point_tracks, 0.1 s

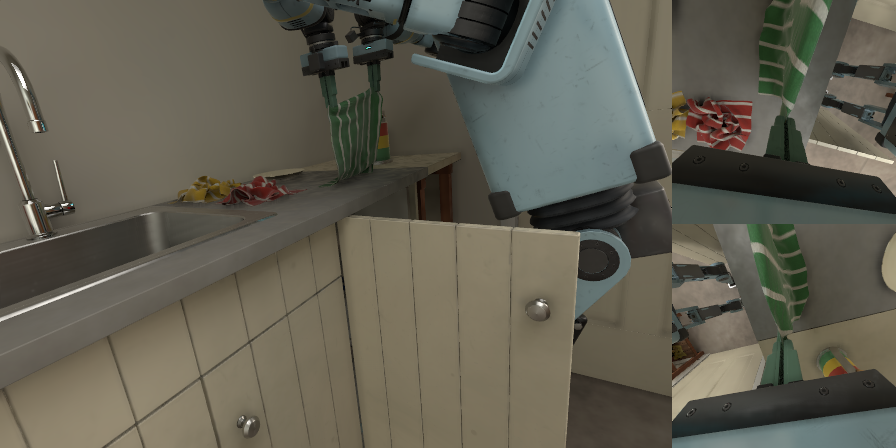R 118 -410 1051, 10 96 25, -81 -7 58, 3. L -12 -306 882, 17 93 33, 82 5 -57, 3. Base. Camera 1064, -12 -96 -26
0: (371.2, 42.9, 1.021)
1: (377.5, 85.9, 1.045)
2: (370.9, 87.1, 1.058)
10: (321.7, 49.7, 0.842)
11: (334.0, 101.1, 0.875)
12: (326.7, 102.4, 0.888)
base: (0.000, 0.000, 0.000)

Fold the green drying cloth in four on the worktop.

0: (372.2, 43.1, 1.015)
1: (378.1, 86.4, 1.039)
2: (372.2, 87.5, 1.051)
10: (322.5, 48.6, 0.834)
11: (335.3, 100.4, 0.867)
12: (327.0, 101.8, 0.881)
